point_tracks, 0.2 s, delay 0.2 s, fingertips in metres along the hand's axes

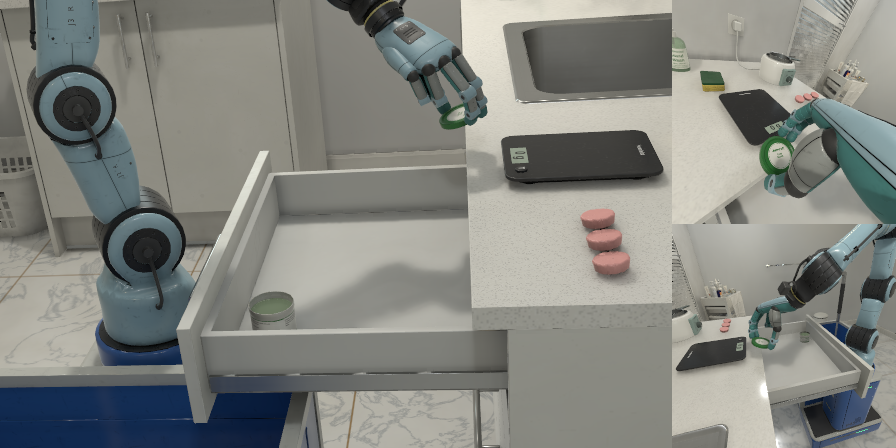R 189 -179 1506, 43 80 42, 44 22 -87, 67, tips 18 12 148, 29 97 149, 8 97 149, -12 49 71, -25 48 64. Camera 724, -9 -90 -43
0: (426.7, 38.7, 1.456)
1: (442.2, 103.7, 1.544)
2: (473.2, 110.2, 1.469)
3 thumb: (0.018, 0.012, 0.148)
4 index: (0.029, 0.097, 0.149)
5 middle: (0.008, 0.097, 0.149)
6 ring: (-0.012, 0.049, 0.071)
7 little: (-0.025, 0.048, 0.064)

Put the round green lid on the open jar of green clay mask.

0: (368.6, 55.7, 1.402)
1: (394.0, 124.4, 1.478)
2: (410.6, 132.3, 1.411)
3 thumb: (0.018, 0.018, 0.148)
4 index: (0.028, 0.094, 0.149)
5 middle: (0.008, 0.094, 0.148)
